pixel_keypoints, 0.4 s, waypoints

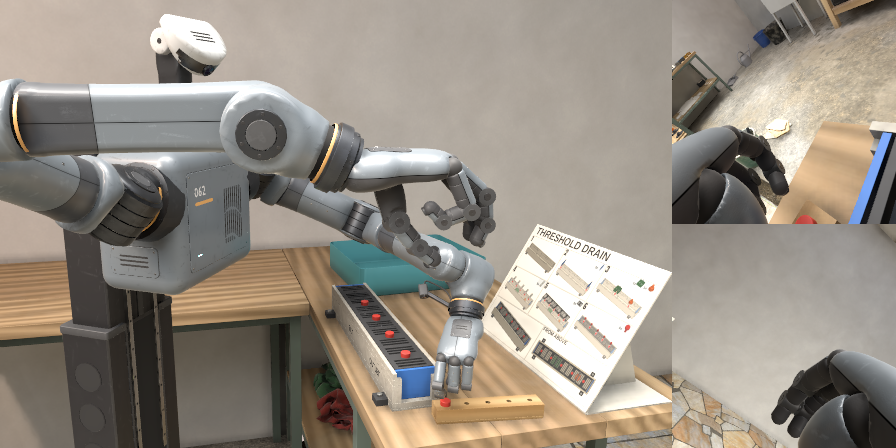R 117 18 568, 49 84 25, 86 -51 0, 31, tips 17 23 124, 26 71 124, 6 70 124, -13 40 66. L 203 303 1002, -1 98 19, 33 -18 93, 16, tips 17 -24 108, 26 -69 109, 6 -44 75, -13 -41 67. Base. Camera 565, 0 -98 -21

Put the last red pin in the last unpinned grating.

R559372500t500500500i499499500m500500500r500500500 L613679510612764511608780507t500500500i500500500m500500500r500500499 B500500500
